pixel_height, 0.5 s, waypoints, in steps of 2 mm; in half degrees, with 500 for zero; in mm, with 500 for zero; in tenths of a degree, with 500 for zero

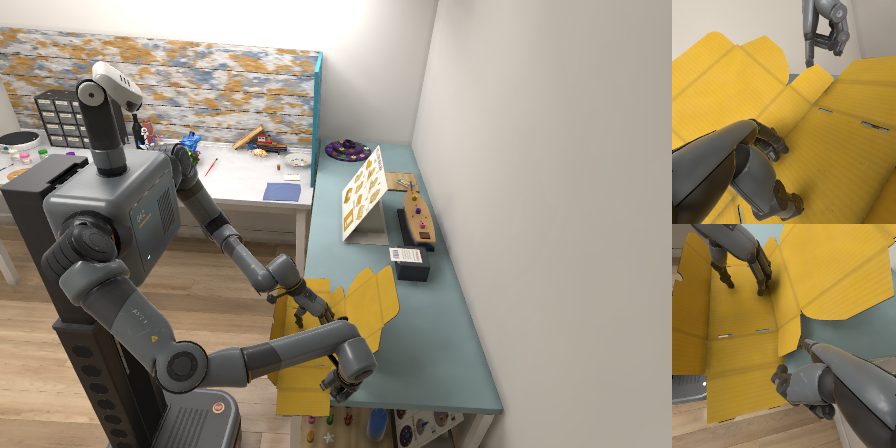R 35 925 579, -53 82 -23, 50 52 69, 3, tips 39 71 103, 33 143 96, 6 37 68, -12 31 65. L -8 959 835, 0 100 -1, -96 0 29, 58, tips 16 -10 124, 27 -85 125, 6 -84 124, -16 -86 121. Base. Camera 1838, 4 56 83, 100 -7 0

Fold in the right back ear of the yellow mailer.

R301378463502507474501t500500500i500499501m500503497r500506494 L310329435500500500503t501502500i500501500m500498501r500501500 B500500500
